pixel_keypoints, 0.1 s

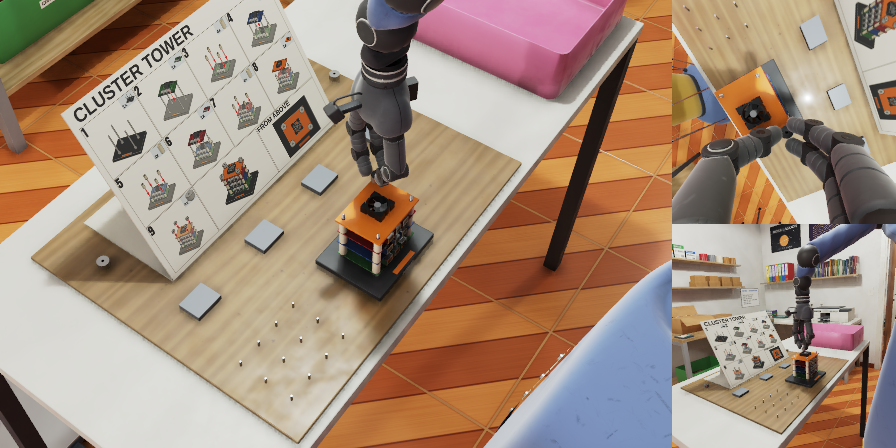R 62 -82 1268, 0 64 77, -40 -71 58, 4, tips 0 -14 176, 15 13 178, -15 13 178. Camera 1088, 0 -62 -78

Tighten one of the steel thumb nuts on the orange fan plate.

R545329503544425504539412502t500500500i500500500m500500500
